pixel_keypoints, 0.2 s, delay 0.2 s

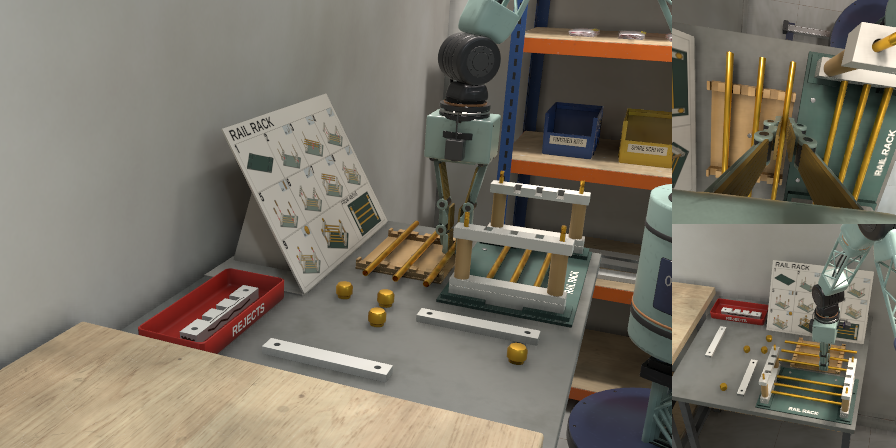R 223 32 1419, -2 95 32, 92 15 -36, 10. Base. Camera 1316, 3 -95 -32

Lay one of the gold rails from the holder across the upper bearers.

R622411493612502492623505495 B500500500
